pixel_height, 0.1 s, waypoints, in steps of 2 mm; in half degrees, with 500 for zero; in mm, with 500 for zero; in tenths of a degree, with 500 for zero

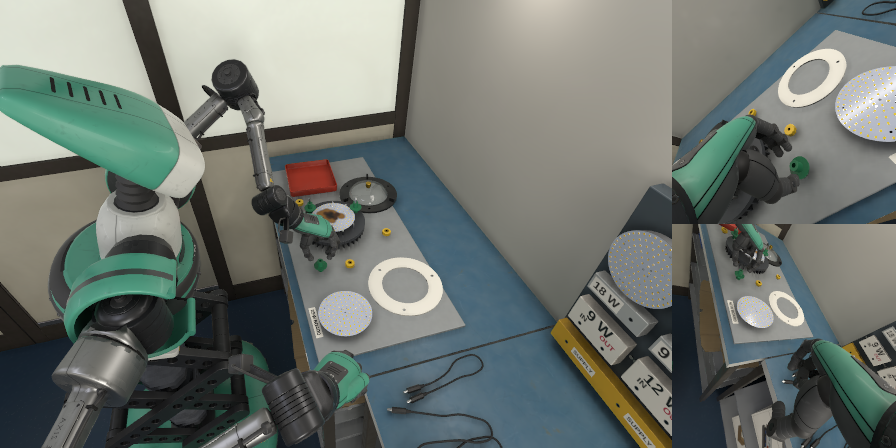R -15 648 291, 1 100 0, 50 -1 87, 29, tips 16 16 107, 16 78 107, 6 43 74, -10 40 66, -22 39 59. L -52 739 703, 0 100 1, -97 1 -26, 32, tips 15 -23 124, 24 -70 126, 6 -70 125, -10 -40 65, -22 -40 58. Base. Camera 1605, -1 67 74, 100 1 0

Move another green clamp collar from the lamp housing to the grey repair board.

R332395479500500500501t500500501i500501501m500500500r500500500l500500500 L320240456500500500501t500500500i500500500m500500500r500500501l501501502 B500500500
